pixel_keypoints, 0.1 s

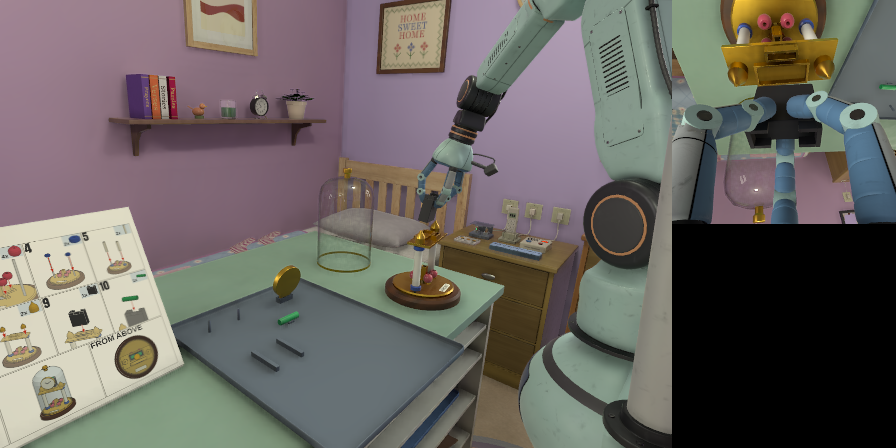R 236 -54 981, -30 90 32, -86 -11 -50, 21, tips 0 -16 144, 14 4 143, -21 14 147. Base. Camera 1298, 3 -96 -27

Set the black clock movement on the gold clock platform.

R617397499601469496593467504t500507497i491501496m516486492 B500500500
